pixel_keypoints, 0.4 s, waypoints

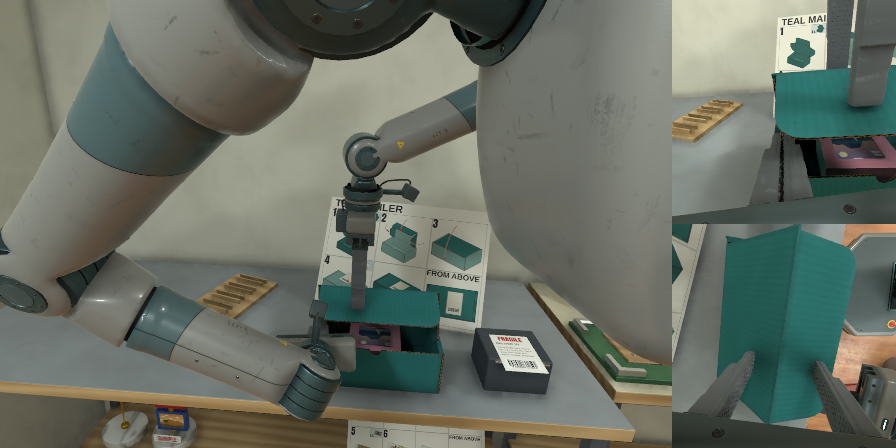R 42 128 787, -2 95 32, -8 31 -95, 75. L -30 200 807, 2 -5 100, 100 -3 -3, 2. Base. Camera 561, 3 -95 -32

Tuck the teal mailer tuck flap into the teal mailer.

R525506508523585498521613494 L479681500487650501479651500 B500500500
